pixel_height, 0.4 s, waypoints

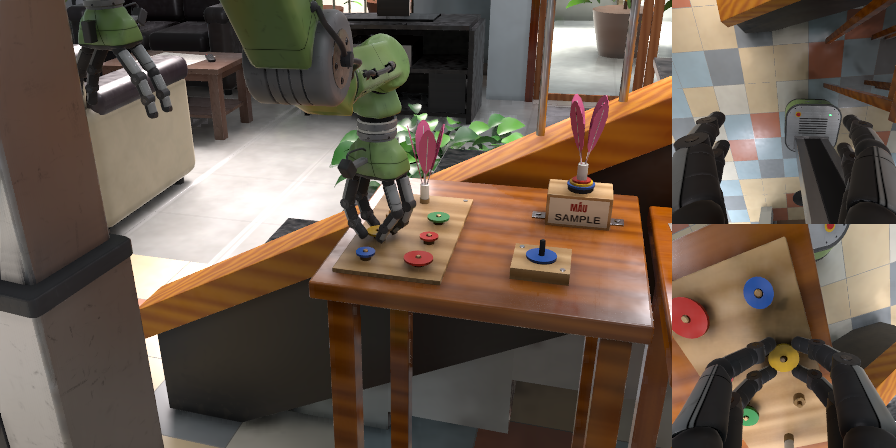R 48 473 1017, 0 100 -1, -82 0 57, 16, tips 19 -16 147, 18 16 147, -18 17 147, -18 -17 147. L -353 283 1109, 0 100 0, 91 0 -40, 126, tips 18 74 147, 18 -74 147, -18 -74 147, -18 74 147. Base. Camera 498, -2 42 91, 100 4 0

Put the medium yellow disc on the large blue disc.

R378219038500500500484t500503499i500496498m500497499r500503499 L120103215 B500500500
